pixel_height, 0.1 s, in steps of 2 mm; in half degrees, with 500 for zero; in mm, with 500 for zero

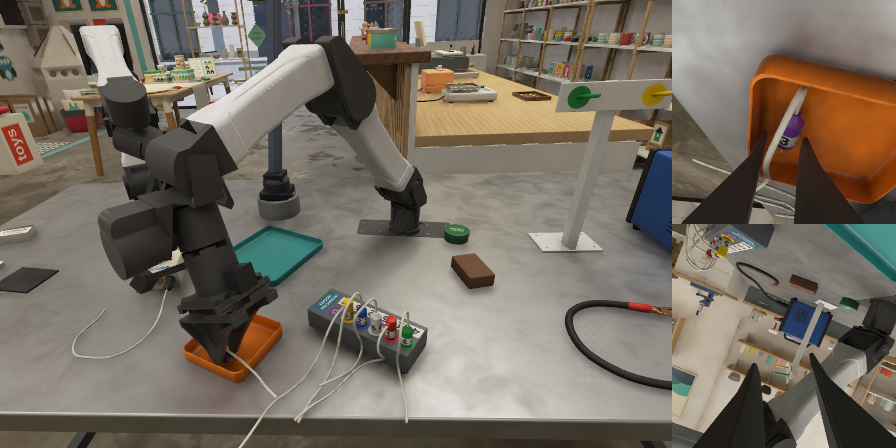R -192 237 551, 92 35 -18, -4 55 83, 36. L -164 368 358, 25 93 -27, 50 12 86, 25. Camera 1188, -2 46 89, 100 4 0

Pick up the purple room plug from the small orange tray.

R222200476500500500500 L223351410500500500494
